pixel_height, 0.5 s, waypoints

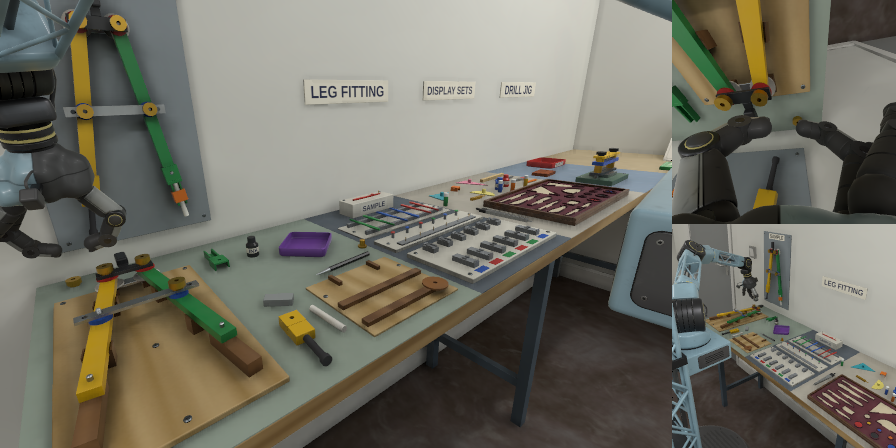R -431 208 516, -10 97 21, -90 0 -43, 29, tips 0 -27 158, 30 125 157, 0 25 160, -30 122 159. Camera 297, -1 33 95, 100 4 0

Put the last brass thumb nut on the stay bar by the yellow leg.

R067260056509461508499t500500500i500499500m500500500r500504497
